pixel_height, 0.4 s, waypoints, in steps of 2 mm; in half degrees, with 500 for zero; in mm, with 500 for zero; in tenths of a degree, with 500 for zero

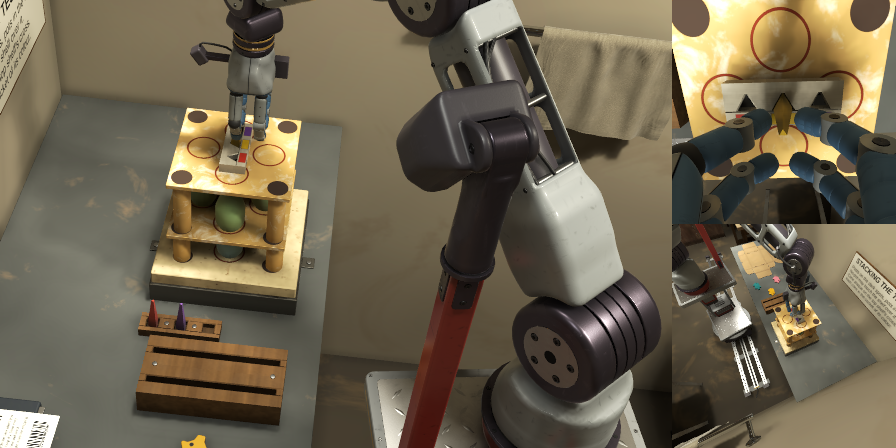R -40 997 1201, 0 100 1, 7 -1 100, 15, tips 18 -16 147, 18 16 147, -18 11 146, -18 -12 146. Base. Camera 2054, 7 70 71, 100 -9 0

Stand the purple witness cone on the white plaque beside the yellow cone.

R249118535500500500499t500500499i500500499m500503500r500497500 B500500500
